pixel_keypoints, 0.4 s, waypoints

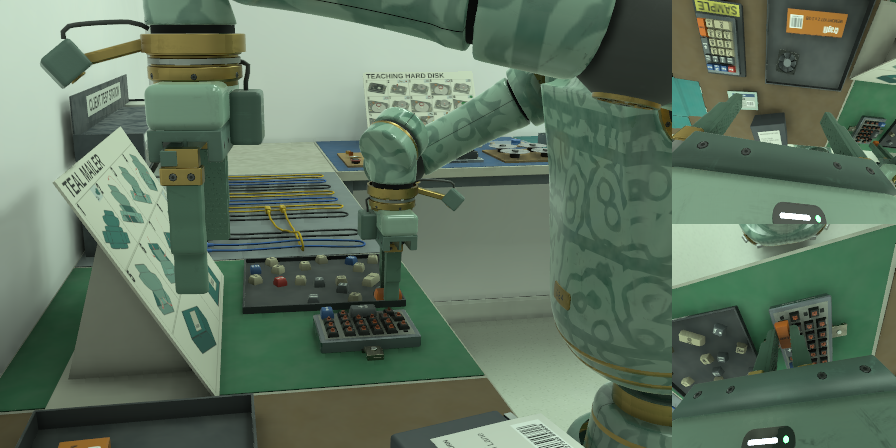R 76 91 970, -1 96 27, 14 27 -95, 18. L -96 17 502, 0 96 27, -3 -27 96, 110. Base. Camera 408, 0 -96 -27

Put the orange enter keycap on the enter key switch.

R554475500550591498555603502 L360285500
